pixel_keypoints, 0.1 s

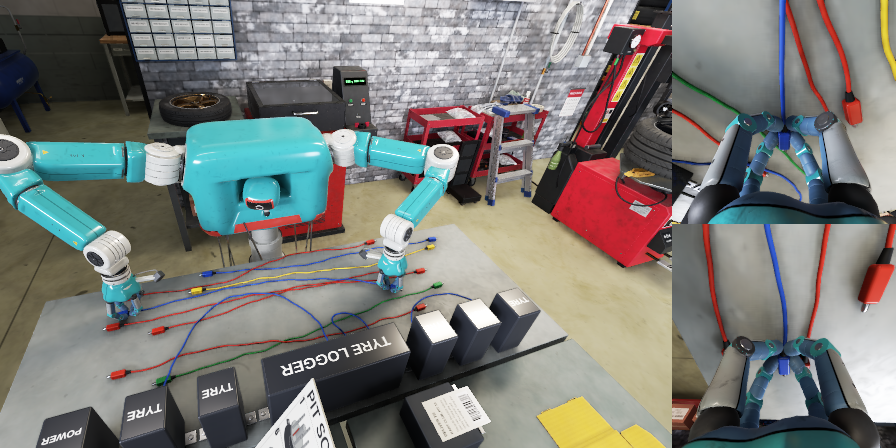R -550 232 889, -12 81 57, -38 50 -78, 13, tips 0 -11 120, 9 0 119, 0 15 122, -16 0 122. L 165 188 1018, 1 81 58, -49 -50 71, 13, tips 0 12 120, 10 0 119, 0 -15 122, -16 0 122. Base. Camera 1591, 6 -80 -60

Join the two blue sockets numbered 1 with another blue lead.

R286580477299626472294634483t500504498i494500497m500487494r515500492 L556545479551587475555594483t500493496i489500493m500518490r518500490
